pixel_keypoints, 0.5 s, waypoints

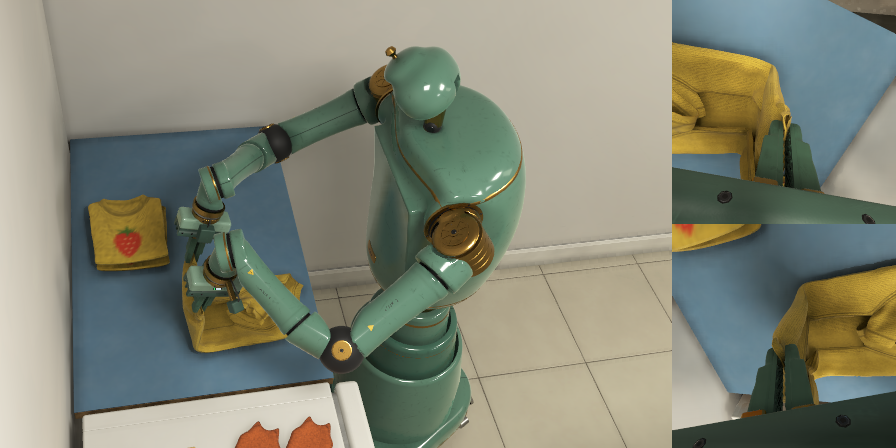R -323 74 1894, -34 77 53, 90 10 43, 5. L -292 175 1807, -42 59 69, -87 -5 -49, 4. Base. Camera 1620, 10 -67 -73

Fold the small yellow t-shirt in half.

R359487497342549497349550496 L371577497350622498358622497 B477508492
